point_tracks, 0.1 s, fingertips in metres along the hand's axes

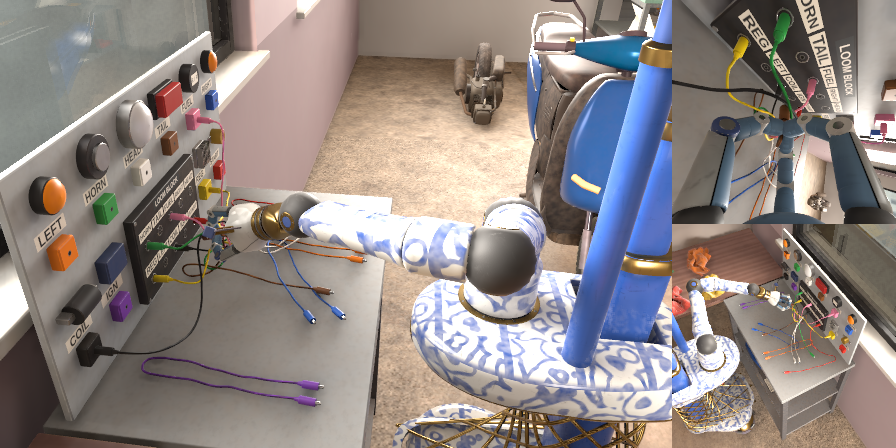R -230 21 1124, -70 14 70, 20 -91 37, 0, tips 0 -7 134, 5 3 132, -6 6 134. Base. Camera 742, 1 -86 -51
0: (252.7, 225.2, 1.040)
1: (213.9, 238.5, 1.121)
2: (216.8, 229.0, 1.128)
3 thumb: (0.000, -0.007, 0.134)
4 index: (0.005, 0.003, 0.132)
5 middle: (-0.006, 0.006, 0.134)
base: (0.000, 0.000, 0.000)

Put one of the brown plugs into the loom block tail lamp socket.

0: (253.9, 225.3, 1.047)
1: (209.6, 240.7, 1.118)
2: (215.4, 226.3, 1.132)
3 thumb: (0.000, 0.009, 0.120)
4 index: (-0.013, -0.008, 0.113)
5 middle: (0.015, -0.008, 0.112)
